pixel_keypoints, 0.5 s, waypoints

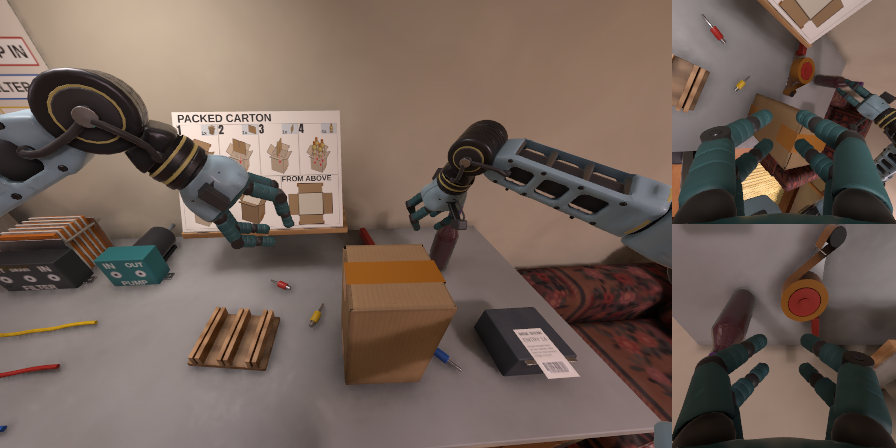R 220 -11 550, -2 50 87, -100 4 -5, 34, tips 19 -25 131, 19 25 131, -19 25 131, -19 -25 131. L -100 1 361, 54 48 69, 70 -71 -5, 24, tips 19 20 131, 19 -20 131, -19 -20 131, -19 20 131. Base. Head -10 35. Camera 530, 0 -82 -58

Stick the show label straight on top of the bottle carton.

R610446501600491501575493499t500499500i500500500m500500500r500500500 L367430499445487500429511500t500499500i500500500m500501500r500501500 B474566342
